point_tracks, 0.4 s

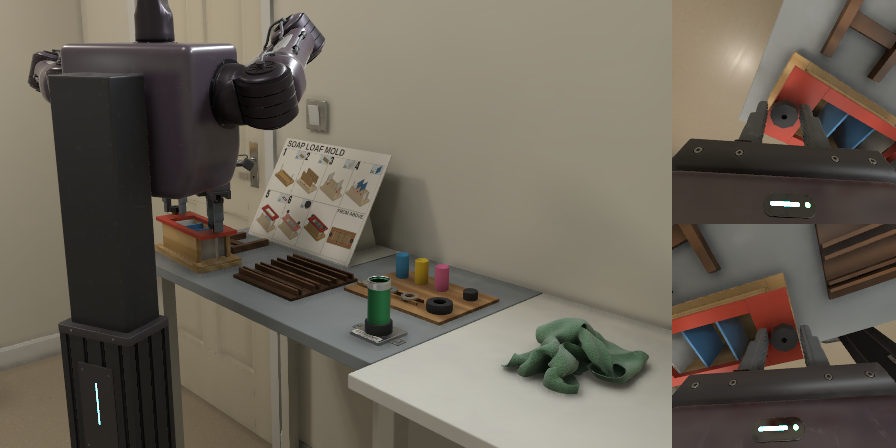R -292 2 1796, 0 97 25, 46 22 -86, 39. L -427 -42 1965, 1 97 26, 89 11 -44, 39. Base. Camera 570, 0 -97 -25
0: (212.5, 175.4, 1.766)
1: (210.7, 221.3, 1.821)
2: (218.5, 226.7, 1.771)
10: (171.3, 162.6, 1.934)
11: (183.0, 208.4, 1.952)
12: (165.5, 206.1, 1.978)
base: (0.000, 0.000, 0.000)

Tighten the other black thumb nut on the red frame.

0: (212.2, 175.2, 1.766)
1: (211.7, 223.1, 1.802)
2: (217.2, 224.4, 1.790)
10: (171.2, 162.9, 1.934)
11: (178.0, 207.6, 1.964)
12: (169.9, 207.5, 1.966)
